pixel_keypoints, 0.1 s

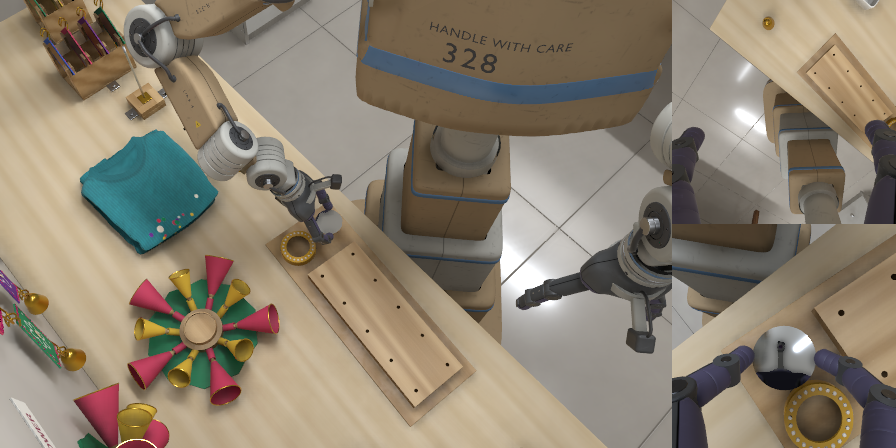R -16 -8 1194, 42 38 83, 3 90 -43, 48, tips 0 -32 146, 0 32 146. L 302 100 740, -2 43 90, -100 -9 2, 126, tips 0 75 146, 0 -74 147. Base. Camera 1130, 2 -43 -90

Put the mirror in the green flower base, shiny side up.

R462453498490473496491511501t500505499i500493499 L794568500689614500810631500 B500500500
